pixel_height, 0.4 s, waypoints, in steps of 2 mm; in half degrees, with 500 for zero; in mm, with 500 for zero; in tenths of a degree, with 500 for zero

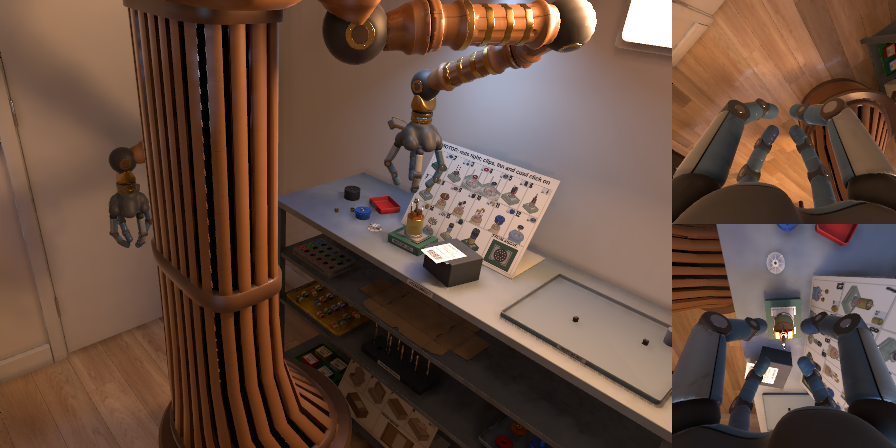R 261 586 1450, 0 100 1, 100 0 -6, 71, tips 0 -45 178, 45 0 179, 0 45 179, -46 0 179. L -628 887 1547, 0 100 0, 63 0 78, 30, tips 0 25 179, 24 0 179, 0 -25 179, -25 0 179. Base. Camera 1589, 2 45 89, 100 -5 0

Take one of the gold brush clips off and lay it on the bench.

R418188493500496500501t500500500i500500500m500500500r500500500 L133239351500500500501t500500501i500500500m500500500r500500500 B500500500
